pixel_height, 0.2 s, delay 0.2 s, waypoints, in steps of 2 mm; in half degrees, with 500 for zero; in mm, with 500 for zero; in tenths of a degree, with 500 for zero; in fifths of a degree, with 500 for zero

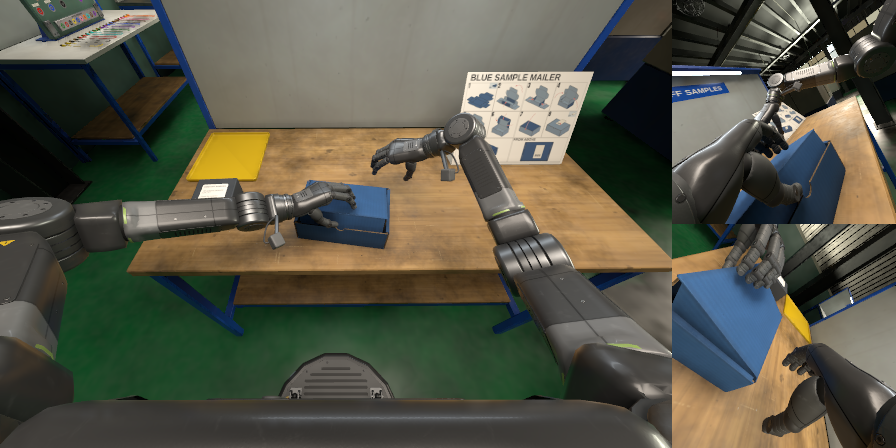R 163 464 546, -10 94 31, -97 -16 17, 82, tips 15 -2 124, 21 95 125, 4 95 125, -13 95 122, -27 96 106. L 18 458 386, 65 74 16, -65 66 -38, 53, tips 16 -11 125, 21 -78 125, 4 -80 125, -12 -81 122, -27 -83 110. Base. Head 0 52. Camera 1426, 0 79 61, 100 0 0

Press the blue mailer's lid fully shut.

R390173481500500500499t500500500i500500500m500499500r500500500l500500500 L341219486500500500504t499500500i500495500m500496500r500496500l500497500 B500500499
